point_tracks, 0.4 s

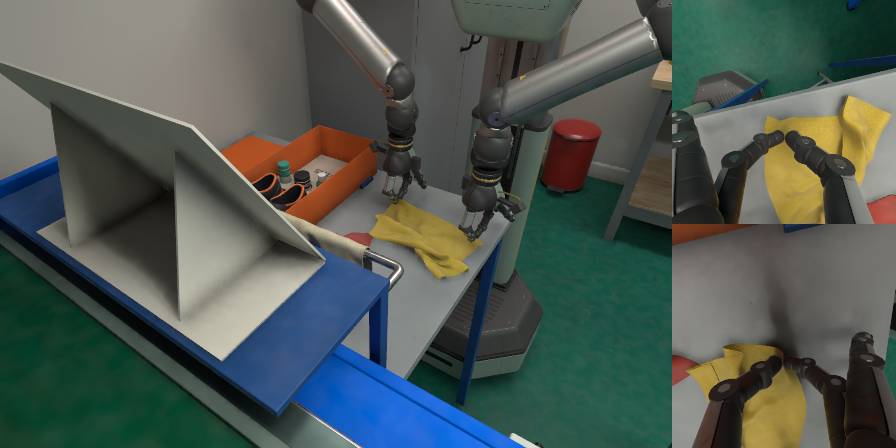R 161 -71 1181, 5 79 61, 67 -48 57, 0, tips 0 -11 143, 23 84 143, 0 7 145, -23 87 141. L 320 21 1041, 4 79 62, -81 39 -45, 0, tips 0 11 145, 23 -100 131, 0 -7 147, -23 -102 130. Base. Camera 711, -5 -79 -61
0: (398.7, 155.0, 1.107)
1: (394.5, 197.3, 1.175)
2: (399.1, 193.9, 1.186)
3: (0.000, -0.011, 0.143)
4: (0.023, 0.084, 0.143)
5: (0.000, 0.007, 0.145)
6: (-0.023, 0.087, 0.141)
10: (482.5, 188.8, 0.967)
11: (471.3, 234.0, 1.037)
12: (477.1, 230.5, 1.046)
13: (0.000, 0.011, 0.145)
14: (0.023, -0.100, 0.131)
15: (0.000, -0.007, 0.147)
16: (-0.023, -0.102, 0.130)
base: (0.000, 0.000, 0.000)

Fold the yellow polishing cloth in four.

3: (0.000, -0.007, 0.142)
4: (0.023, 0.089, 0.139)
5: (0.000, -0.001, 0.141)
6: (-0.023, 0.090, 0.139)
10: (482.8, 187.9, 0.971)
11: (470.1, 233.6, 1.039)
12: (477.9, 229.2, 1.050)
13: (0.000, 0.013, 0.145)
14: (0.023, -0.104, 0.128)
15: (0.000, -0.012, 0.147)
16: (-0.023, -0.103, 0.129)
